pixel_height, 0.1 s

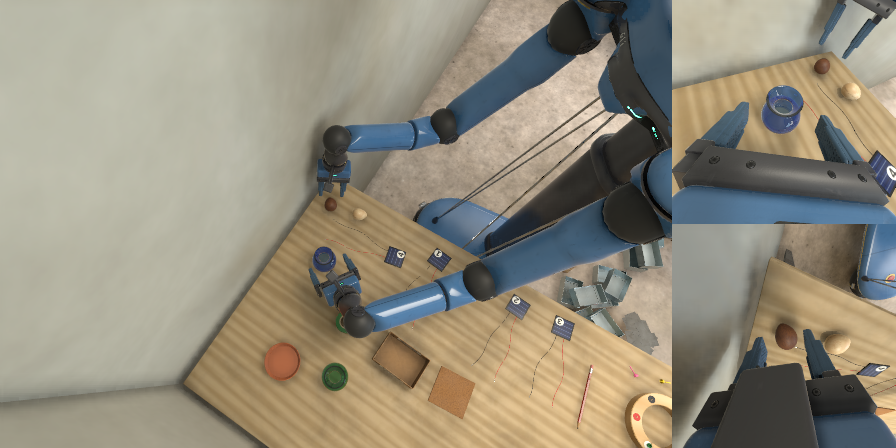R -14 1098 512, -7 98 -19, 100 7 -1, 54. L -19 1085 269, -33 58 75, 91 0 40, 94. Base. Camera 1162, 0 94 34, 100 0 0

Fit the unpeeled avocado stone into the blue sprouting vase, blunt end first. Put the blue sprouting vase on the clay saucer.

R330194043500499500500 L326262057 B500500500
